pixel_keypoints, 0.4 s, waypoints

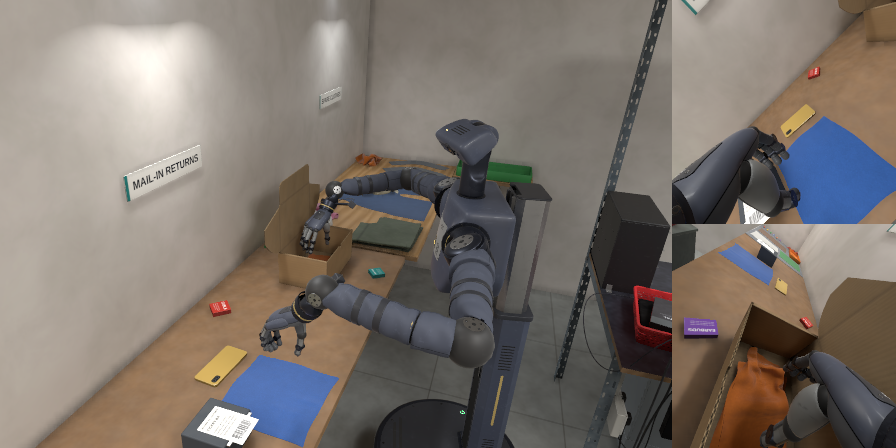R -66 84 1861, -3 92 40, -64 29 -71, 88, tips 15 -3 125, 21 100 126, 4 100 126, -12 99 122, -28 99 105. L -117 294 1167, -2 91 41, 87 22 -44, 42, tips 15 -18 125, 21 -75 126, 4 -75 125, -12 -76 122, -28 -77 109. Base. Camera 1742, 3 -91 -41

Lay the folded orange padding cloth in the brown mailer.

R481490495492529487469536505t500502500i500497500m500494500r500495500l500497502 L450618500463688499439673501t500500500i500500500m500501500r500500500l500500500 B500500500
